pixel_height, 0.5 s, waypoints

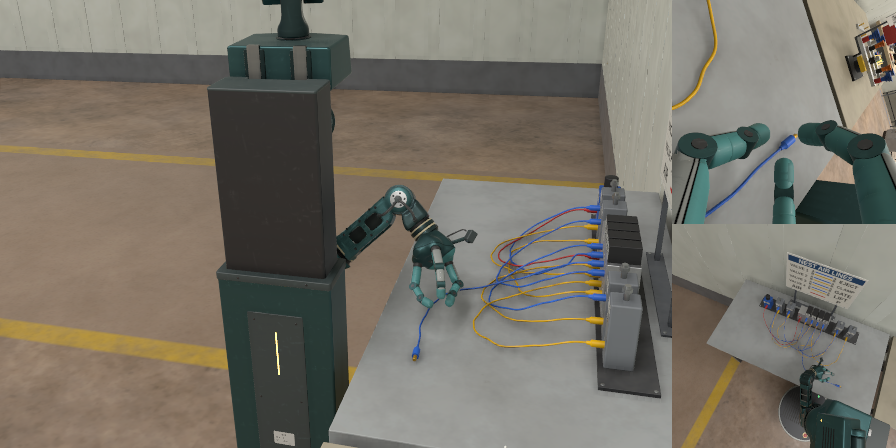R 188 785 1376, 3 53 -85, -86 -42 -29, 30, tips 0 -23 152, 20 12 152, -21 12 153. Base. Camera 874, -1 40 91, 100 4 0

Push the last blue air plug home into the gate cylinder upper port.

R422316059504529500499t500500500i500500500m500500500 B500500500
